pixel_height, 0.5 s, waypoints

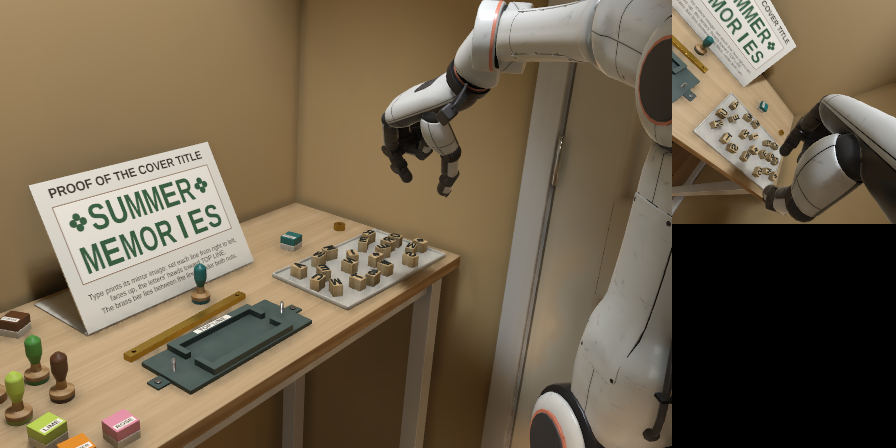R 155 340 1062, 21 93 31, -76 -5 65, 31, tips 22 28 176, 22 100 178, 9 62 104, -14 57 93, -30 55 84. Base. Camera 571, 2 37 93, 100 -5 0

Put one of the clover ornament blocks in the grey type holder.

R417231137501500500497t500503501i499501501m500500501r500499501l500500501
